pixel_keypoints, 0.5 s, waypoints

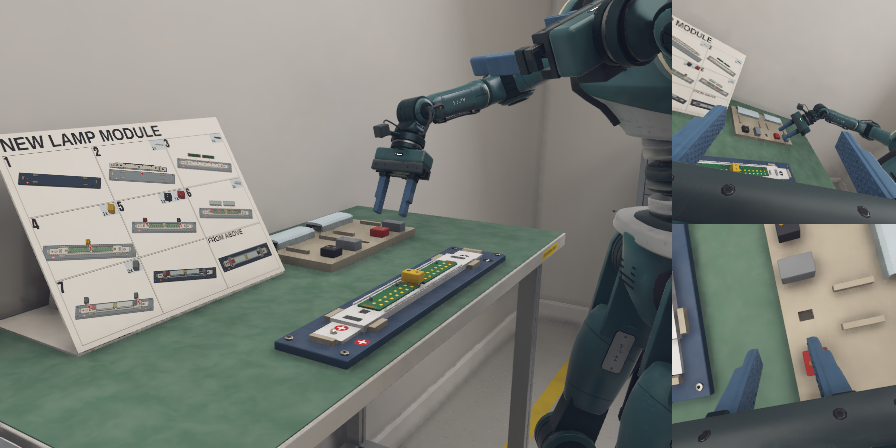R 109 -30 1320, -26 95 -18, -84 -13 53, 46. L 205 -199 737, -50 -13 86, 79 -48 38, 110. Base. Camera 1197, 0 -97 -23

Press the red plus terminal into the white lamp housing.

R564388537564472537536466536 L774212500 B500500500
